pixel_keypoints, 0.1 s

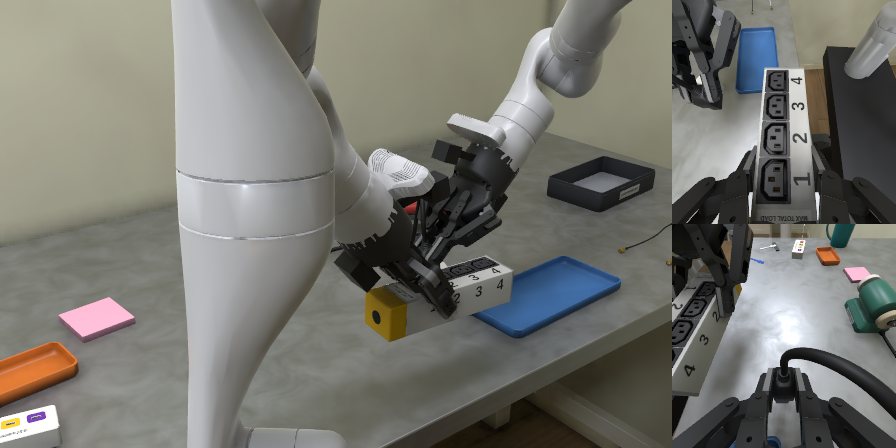R 129 27 1017, -59 80 -11, -59 -33 74, 21. L 103 78 874, 52 60 61, 53 34 -78, 50. Camera 546, 0 -92 -40

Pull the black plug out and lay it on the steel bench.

R643456514600568521589560506 L537506500605615504572584495
